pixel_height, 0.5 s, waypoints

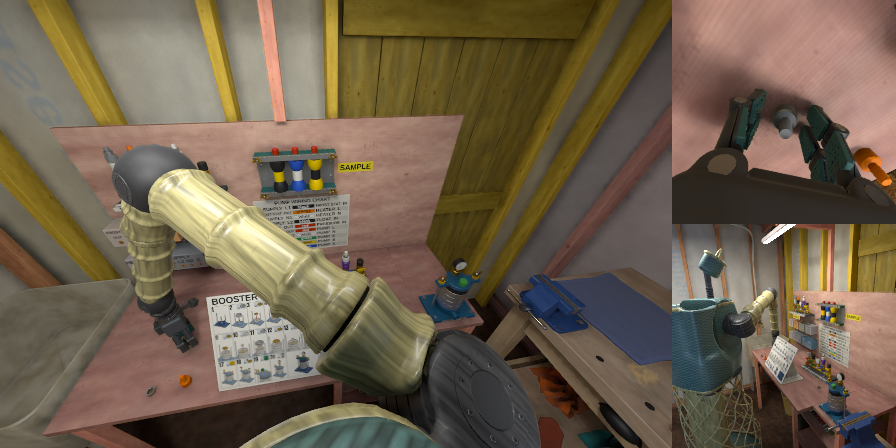R -535 800 419, 1 100 0, 62 -1 -78, 56. Base. Head -49 35. Camera 822, 0 58 81, 100 0 0

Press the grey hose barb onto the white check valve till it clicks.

R186337022500500500462 B500500500 E500500
